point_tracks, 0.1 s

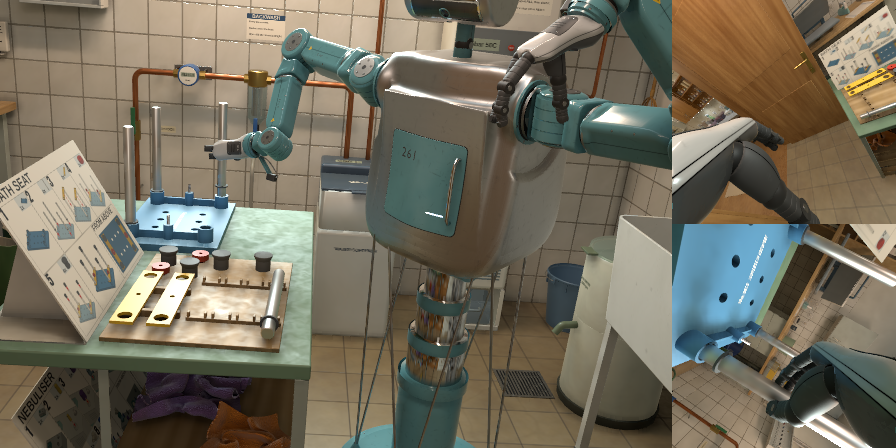R -312 -194 1813, -31 -6 95, -95 3 -31, 21, tips 15 29 125, 21 65 126, 4 65 125. L 270 -151 913, -8 94 32, 89 -8 45, 96, tips 15 12 123, 21 -106 124, 4 -106 125. Base. Camera 610, 8 -94 -33
0: (228.4, 150.4, 1.699)
1: (229.0, 152.2, 1.819)
2: (214.0, 152.3, 1.806)
3: (0.015, 0.029, 0.125)
4: (0.021, 0.065, 0.126)
5: (0.004, 0.065, 0.125)
10: (546.3, 23.8, 0.874)
11: (561.0, 113.8, 0.939)
12: (497.6, 114.2, 0.887)
13: (0.015, 0.012, 0.123)
14: (0.021, -0.106, 0.124)
15: (0.004, -0.106, 0.125)
base: (0.000, 0.000, 0.000)

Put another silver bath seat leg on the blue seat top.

0: (228.0, 155.6, 1.706)
1: (226.0, 157.4, 1.824)
2: (216.5, 157.4, 1.816)
3: (0.015, 0.035, 0.123)
4: (0.021, 0.062, 0.125)
5: (0.004, 0.062, 0.124)
10: (546.3, 23.9, 0.874)
11: (561.0, 113.9, 0.939)
12: (497.7, 114.3, 0.887)
